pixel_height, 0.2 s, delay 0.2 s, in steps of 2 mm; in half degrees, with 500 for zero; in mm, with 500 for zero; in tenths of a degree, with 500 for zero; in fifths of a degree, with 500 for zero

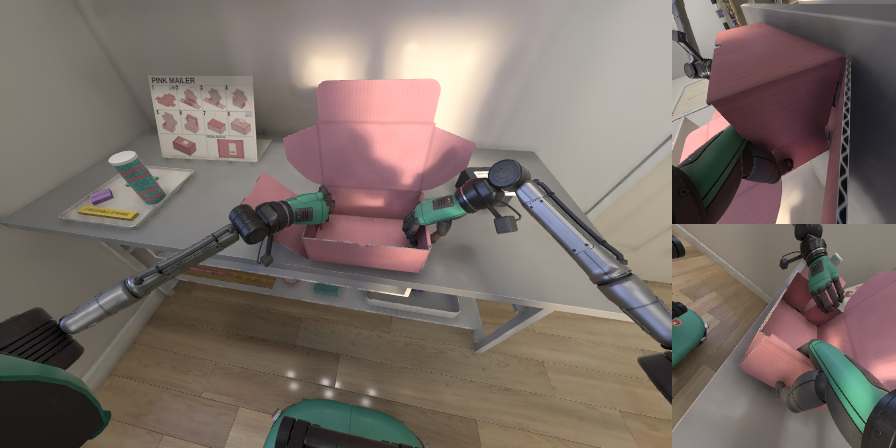R 200 439 345, 0 100 0, -97 0 22, 5, tips 16 41 121, 21 61 124, 4 63 124, -12 69 121, -27 66 109. L -54 402 457, 11 36 93, -99 -5 14, 0, tips 15 -40 124, 22 -53 125, 4 -53 125, -12 -47 121, -27 -50 109. Base. Head 10 38. Camera 1264, -2 73 68, 100 3 0

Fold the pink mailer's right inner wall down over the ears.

R422239414500500500495t501516494i499485495m501492498r500496500l500499500 L319203427499500501500t506480492i498513495m500502499r501501499l499499500
